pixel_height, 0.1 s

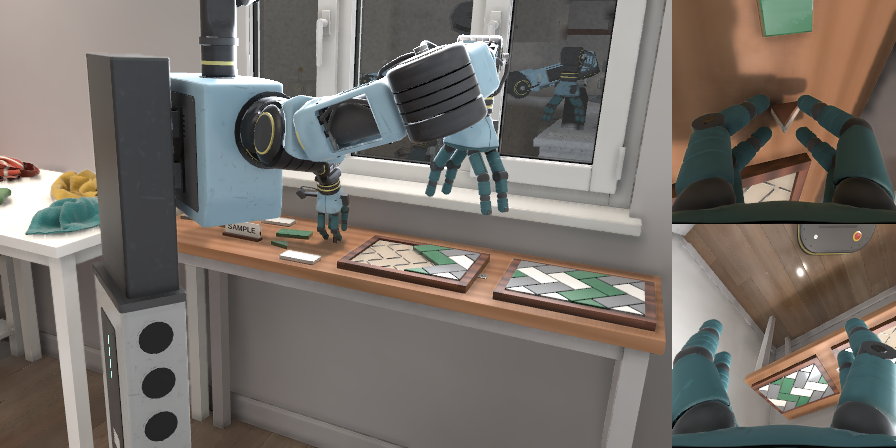R 220 231 969, 0 100 0, -53 0 85, 112, tips 19 -66 131, 19 66 131, -19 66 131, -19 -66 131. L 11 472 1542, 13 93 35, 30 -38 88, 25, tips 19 20 131, 19 -21 132, -19 -21 131, -19 21 131. Base. Camera 506, 1 28 96, 100 -3 0

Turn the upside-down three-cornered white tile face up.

R464195275500500500500t500500500i500500500m500500500r500500500 L336230034504496509499t500499500i500501500m500500500r500500500 B500500500
